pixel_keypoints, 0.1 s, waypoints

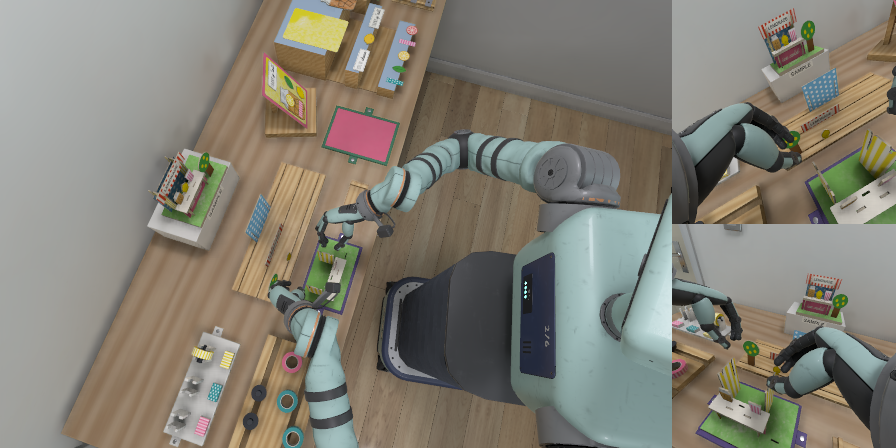R -10 44 837, -22 77 59, -94 -33 8, 15, tips 13 25 104, 18 54 105, 4 53 105. L -94 140 834, 16 -7 98, 95 28 -13, 15, tips 13 -25 105, 17 -53 106, 3 -53 105. Base. Camera 1809, 0 -28 -96

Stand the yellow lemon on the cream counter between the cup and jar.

R524406553519478548502469548t500499500i500500500m500500501 L435546586458555573441548574t499500500i500499500m500500500 B500500500
